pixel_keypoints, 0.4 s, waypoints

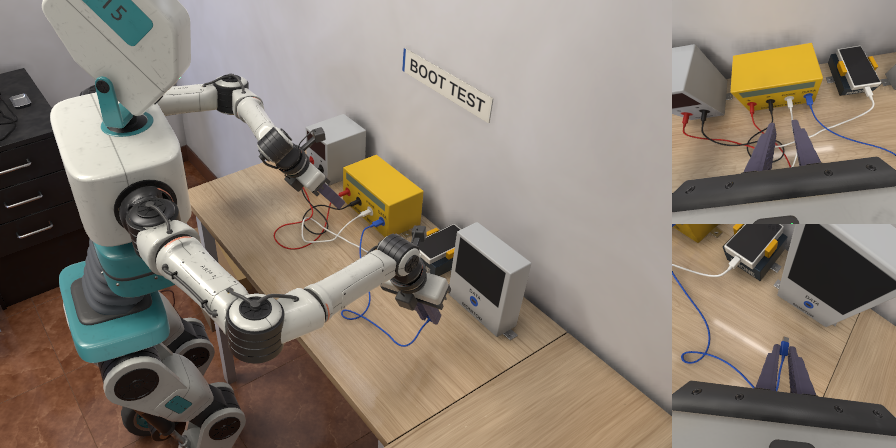R 195 189 1389, 33 52 79, 83 24 -51, 16. L -4 -62 1644, 49 42 76, 55 53 -65, 30. Base. Camera 1109, 0 -77 -63

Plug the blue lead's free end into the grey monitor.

R581562558608613524615615526 L472426500 B500500500
